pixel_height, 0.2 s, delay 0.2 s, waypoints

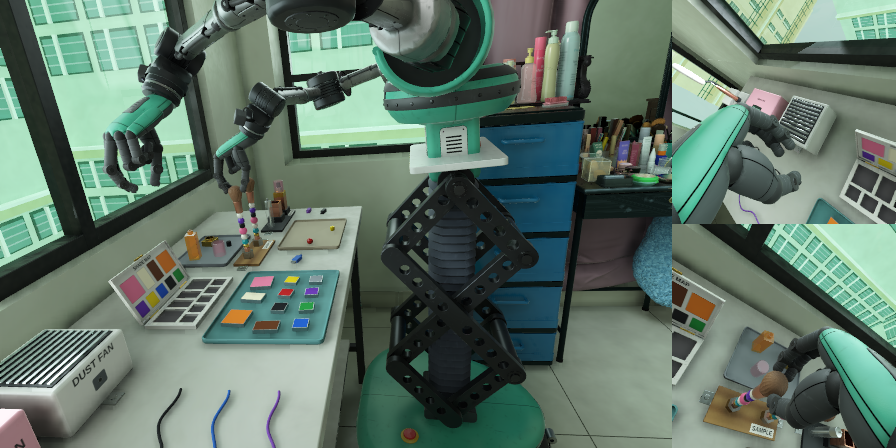R -261 217 918, -1 100 0, -97 -1 25, 23, tips 16 28 124, 24 68 125, 6 65 125, -10 43 56, -22 42 51. L -332 127 631, -1 100 0, 65 0 76, 24, tips 15 -27 125, 24 -67 126, 6 -67 125, -10 -40 66, -21 -39 60. Base. Camera 414, -3 34 94, 100 8 0

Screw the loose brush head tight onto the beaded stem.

R235186197500550500484t504528490i497484495m499489495r500500499l500500499 L142180286500500500501t500500500i500500500m500499500r500500500l500500500 B500500500
